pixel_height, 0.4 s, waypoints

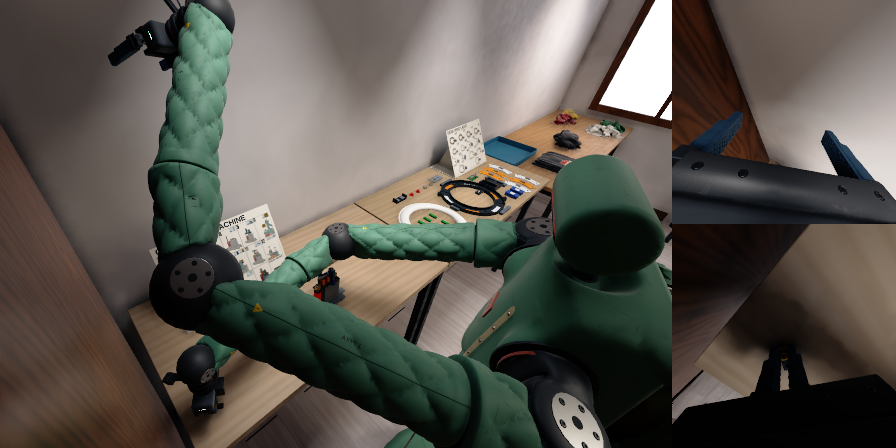R -278 936 395, 0 100 0, -18 0 98, 11. L -408 163 760, -85 47 24, 38 24 89, 110. Base. Camera 950, 4 60 80, 100 -6 0

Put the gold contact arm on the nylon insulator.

R223373102500554500496 L142061788500500500500
